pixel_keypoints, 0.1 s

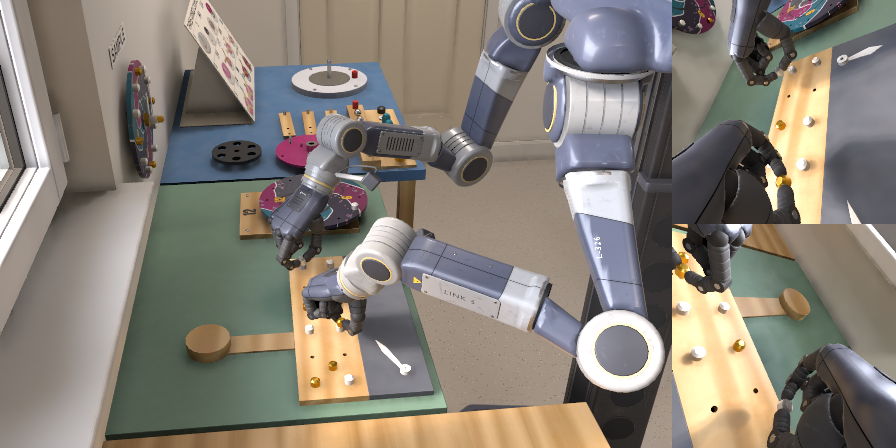R -62 72 1286, 1 85 53, -73 36 -58, 3, tips 18 34 106, 19 59 108, 7 45 63, -10 42 56, -22 41 51. L 6 161 1139, 1 85 52, 64 40 -66, 2, tips 18 -34 106, 19 -59 108, 7 -45 63, -10 -42 56, -22 -41 51. Base. Camera 760, -1 -85 -52

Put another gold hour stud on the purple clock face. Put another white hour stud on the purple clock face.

R457444526463529523455533526t501506497i501494497m500500500r500502499l500500500 L497521533502619533494611530t501494498i500506497m500499499r500499499l500499500 B500500500
